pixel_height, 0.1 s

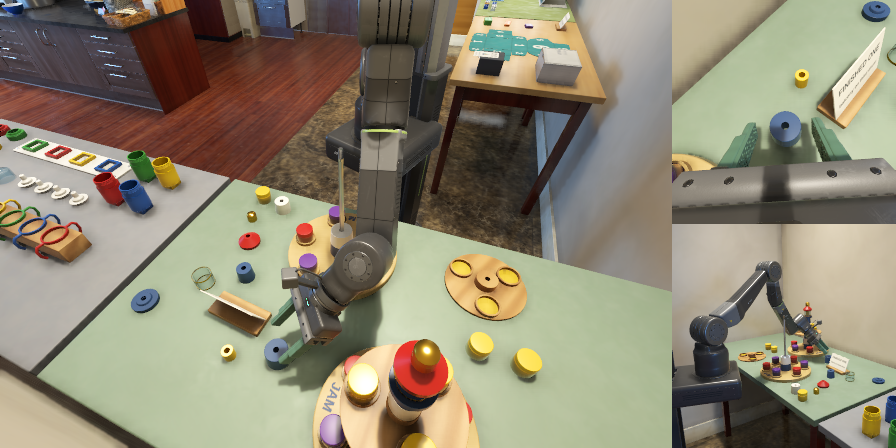R -111 552 251, -65 73 -22, -32 0 95, 64. Base. Camera 626, -2 72 70, 100 3 0

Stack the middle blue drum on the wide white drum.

R279345048500500500500
